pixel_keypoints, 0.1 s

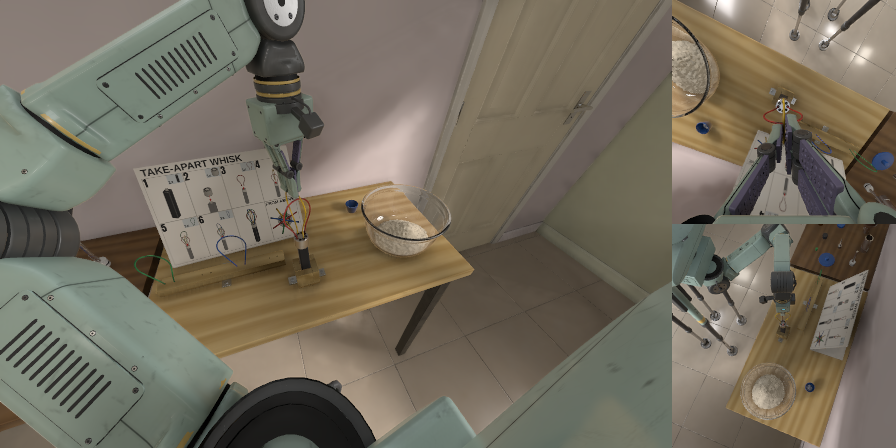R -83 -75 424, -1 74 68, -73 46 -51, 2. Base. Camera 544, 0 -73 -69

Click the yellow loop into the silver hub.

R447345510459440505453445512 B500500500
